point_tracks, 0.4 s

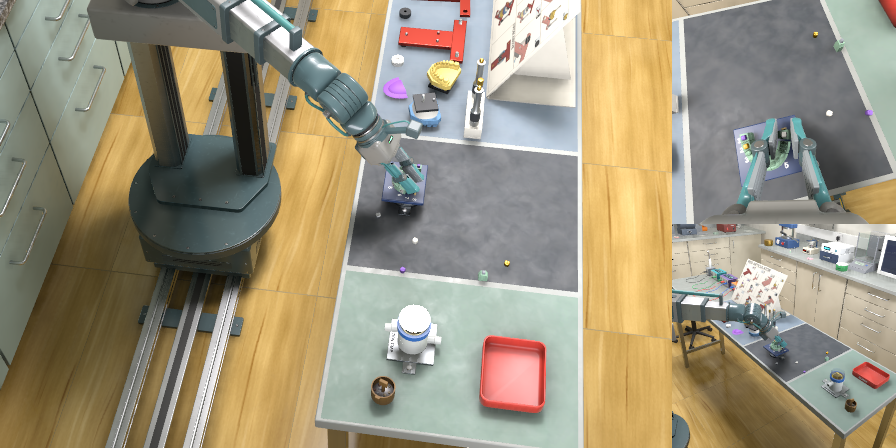R 148 -83 1848, 60 64 49, -35 75 -56, 17. Base. Camera 2367, -1 -60 -80
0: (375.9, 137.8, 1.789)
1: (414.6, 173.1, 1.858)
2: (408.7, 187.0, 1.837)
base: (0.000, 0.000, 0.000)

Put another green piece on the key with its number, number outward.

0: (375.0, 138.3, 1.792)
1: (413.4, 173.9, 1.861)
2: (407.8, 187.3, 1.840)
